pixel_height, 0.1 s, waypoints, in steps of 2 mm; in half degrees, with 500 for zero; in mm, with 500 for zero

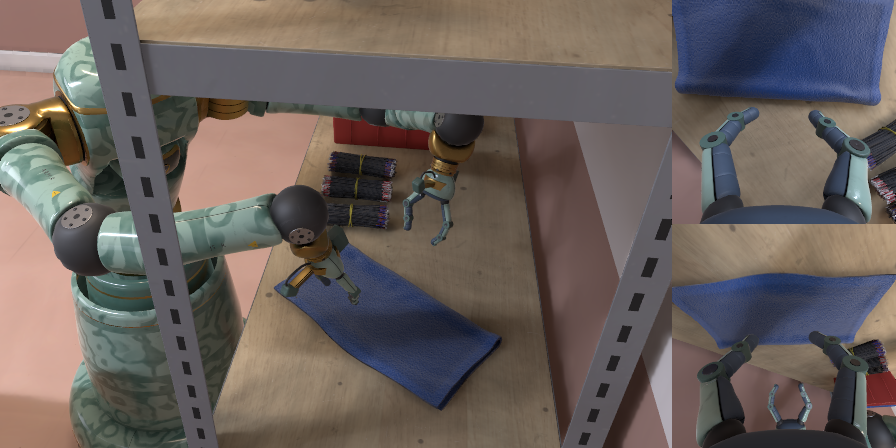R 1 598 639, 26 93 27, -71 0 70, 40, tips 0 -26 96, 0 25 97. L 125 597 763, -26 93 -27, -71 0 70, 39, tips 0 25 96, 0 -25 97. Camera 1341, 0 61 80, 100 1 0

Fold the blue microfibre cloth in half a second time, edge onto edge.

R349302357500500500501t500500500i500500500 L415255356500500500500t500501500i500500500
